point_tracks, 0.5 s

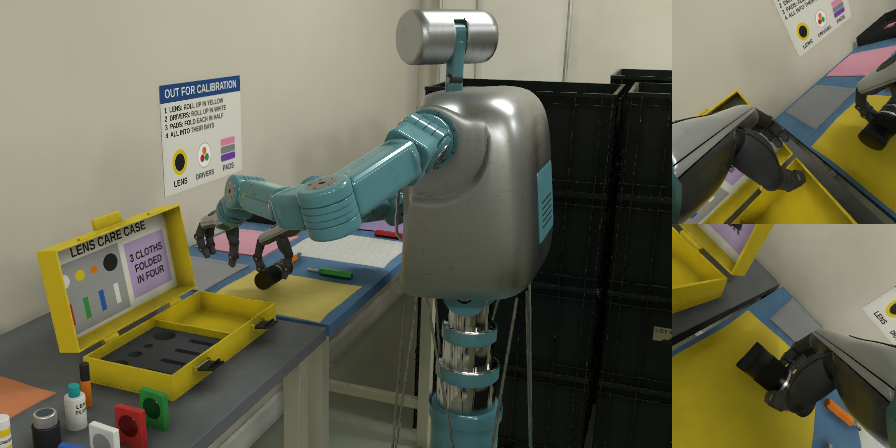R -148 114 1851, -1 97 26, -92 -11 38, 37, tips 15 20 124, 21 72 125, 4 72 125. L -247 67 1672, -1 86 51, 77 33 -54, 50, tips 15 -14 124, 21 -79 125, 4 -79 125. Base. Camera 1462, 1 -97 -26
0: (272.1, 222.3, 1.820)
1: (283.6, 272.8, 1.840)
2: (262.3, 269.6, 1.862)
3: (0.015, 0.020, 0.124)
4: (0.021, 0.072, 0.125)
5: (0.004, 0.072, 0.125)
10: (216.3, 205.6, 1.611)
11: (231.4, 260.2, 1.653)
12: (208.8, 248.8, 1.691)
13: (0.015, -0.014, 0.124)
14: (0.021, -0.079, 0.125)
15: (0.004, -0.079, 0.125)
base: (0.000, 0.000, 0.000)

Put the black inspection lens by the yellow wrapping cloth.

0: (272.4, 228.7, 1.824)
1: (281.1, 278.5, 1.847)
2: (265.3, 276.2, 1.863)
3: (0.016, 0.041, 0.119)
4: (0.021, 0.057, 0.122)
5: (0.004, 0.065, 0.123)
10: (216.5, 205.5, 1.611)
11: (231.6, 260.2, 1.653)
12: (208.8, 248.7, 1.691)
13: (0.015, -0.013, 0.124)
14: (0.021, -0.080, 0.125)
